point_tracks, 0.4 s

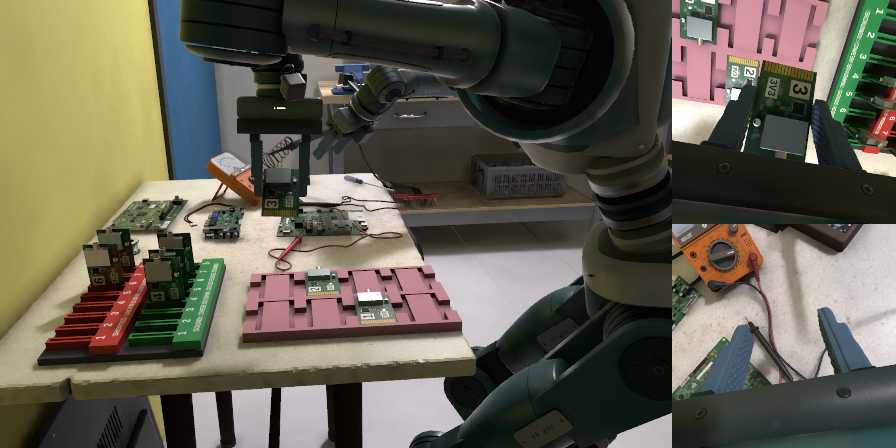R -16 -160 1277, -54 56 63, 61 -26 75, 58. L -75 -50 801, -1 98 20, -100 0 -5, 49. Base. Camera 1116, -2 -94 -33
0: (359.2, 112.4, 1.202)
1: (316.5, 152.5, 1.248)
2: (338.5, 146.7, 1.306)
10: (279.5, 96.7, 0.777)
11: (254.6, 186.2, 0.799)
12: (305.1, 186.6, 0.803)
base: (0.000, 0.000, 0.000)

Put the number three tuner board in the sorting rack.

0: (359.2, 112.4, 1.202)
1: (316.6, 152.6, 1.248)
2: (338.5, 146.7, 1.306)
10: (208.6, 102.1, 0.720)
11: (190.1, 189.1, 0.777)
12: (234.8, 190.8, 0.780)
